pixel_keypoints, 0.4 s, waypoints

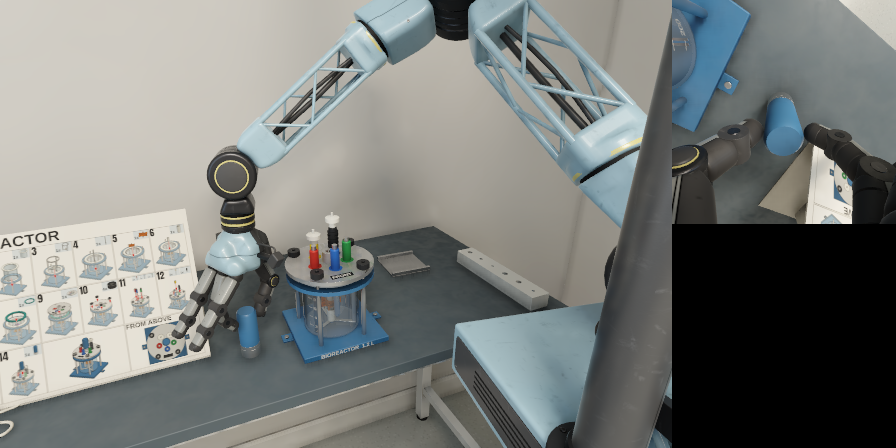R -174 173 789, 0 94 33, -64 25 -73, 40, tips 0 -33 176, 30 125 157, 0 30 178, -30 121 160. Base. Camera 535, -4 -93 -37

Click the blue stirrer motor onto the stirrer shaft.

R405547500417626490402638511t500523493i500496503m500466487r500500499 B500500500
